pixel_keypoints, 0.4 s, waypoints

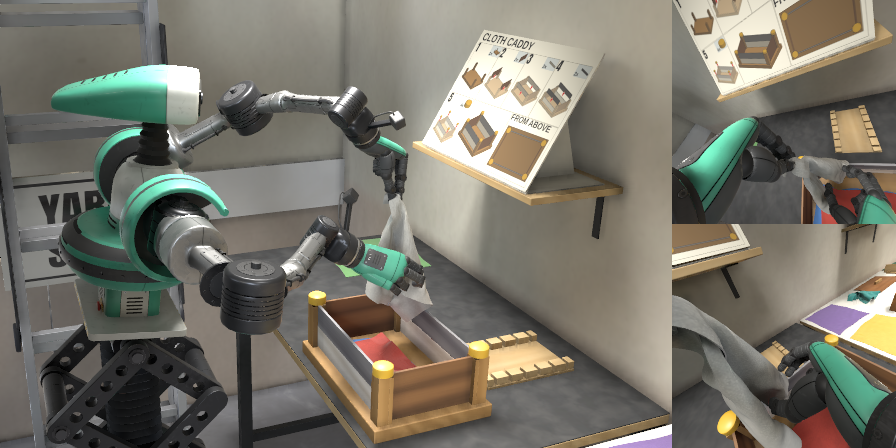R 138 105 1626, 38 39 84, 86 18 -48, 40, tips 15 19 125, 23 74 126, 6 74 125, -10 40 66, -22 39 60. L 119 -59 1628, 9 96 26, -64 26 -72, 0, tips 14 -40 125, 24 -49 125, 7 -51 126, -10 -43 56, -22 -42 51. Base. Camera 1660, 2 -94 -34

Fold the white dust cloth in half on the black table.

R549547507554573508583583506t500500500i501500500m500500500r500500500l500500500 L553369500t507457475i494520490m497522486r500500500l500500500 B500500500
